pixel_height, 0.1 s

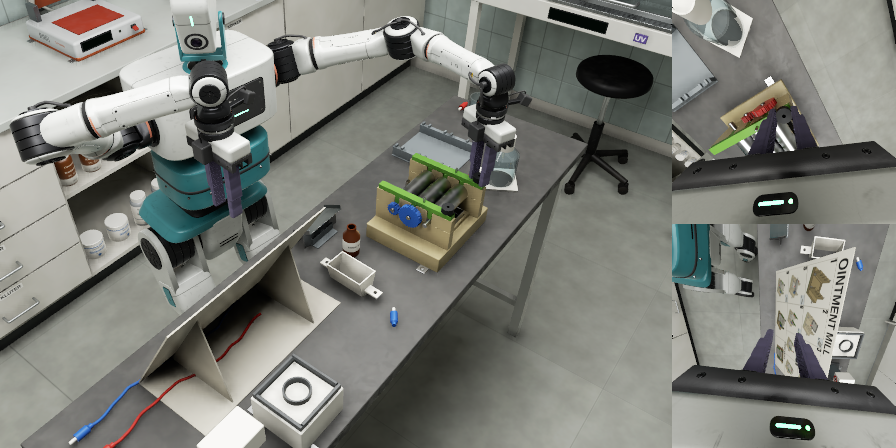R -208 806 963, 1 100 0, 72 -1 -69, 40. L 344 959 1248, 0 100 0, 50 0 -87, 27. Base. Camera 1122, 0 66 75, 100 0 0

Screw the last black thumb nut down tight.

R226203315 L478176162501536500473
